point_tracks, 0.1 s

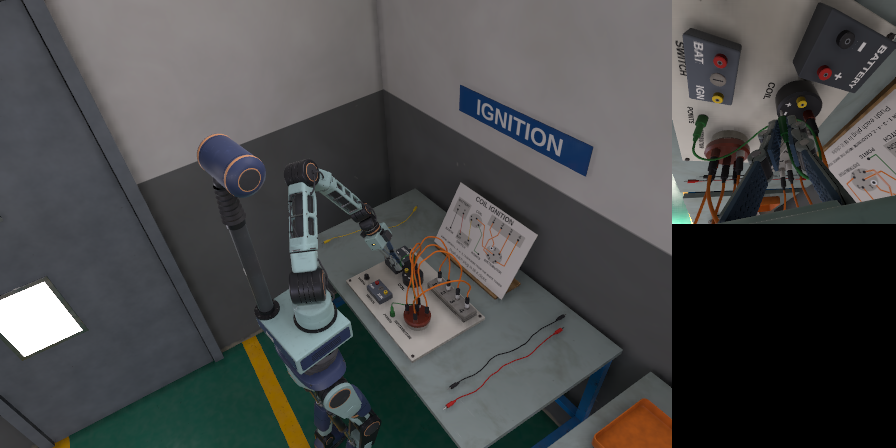R 251 162 1912, 56 74 36, 43 -64 64, 11. Base. Camera 1518, -14 -75 -65
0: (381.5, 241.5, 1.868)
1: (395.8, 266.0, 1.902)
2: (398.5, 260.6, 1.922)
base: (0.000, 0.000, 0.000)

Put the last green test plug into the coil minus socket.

0: (385.0, 245.6, 1.857)
1: (404.6, 266.1, 1.888)
2: (405.5, 262.5, 1.902)
